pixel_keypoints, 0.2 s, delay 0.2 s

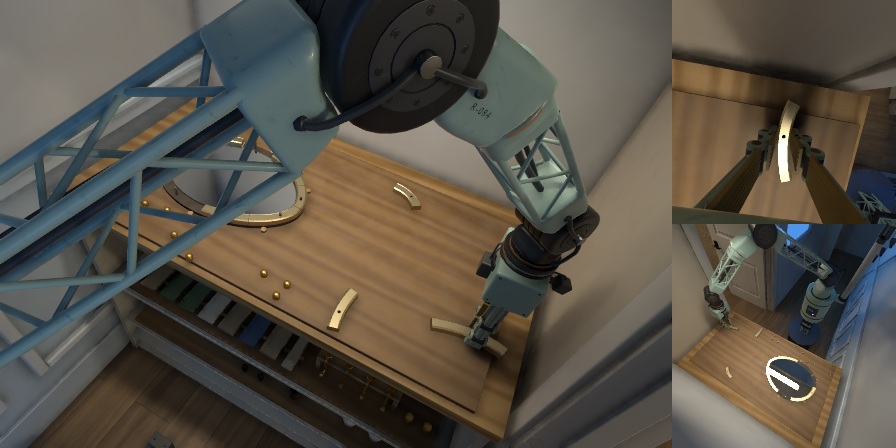R 288 217 902, -11 68 73, -42 63 -65, 26. Base. Camera 817, 10 -67 -73

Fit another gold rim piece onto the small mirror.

R664598482643638480639659487 B500500500
